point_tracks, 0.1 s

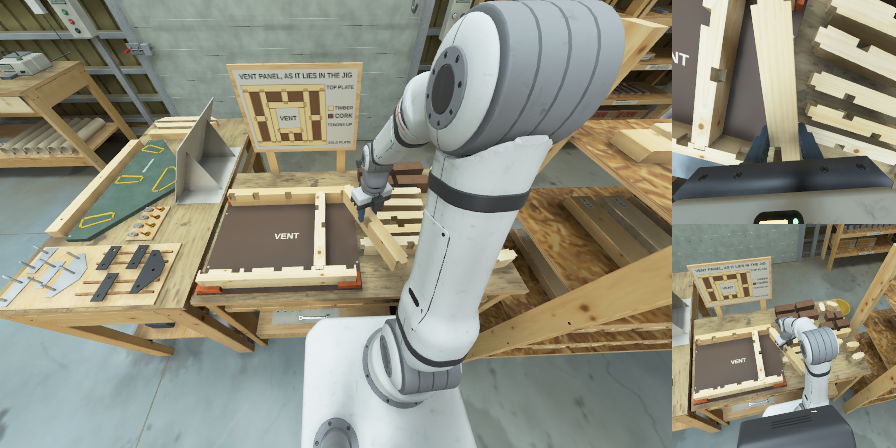R 102 -27 723, -1 60 80, 90 -34 26, 37. Base. Head -2 52. Camera 718, 0 -62 -79
0: (371.6, 187.6, 0.628)
1: (358.7, 217.5, 0.716)
2: (374.0, 211.8, 0.731)
base: (0.000, 0.000, 0.000)
head: (-0.037, 0.907)

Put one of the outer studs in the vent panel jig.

0: (356.1, 180.5, 0.649)
1: (346.6, 208.1, 0.744)
2: (359.9, 206.1, 0.749)
head: (-0.036, 0.905)
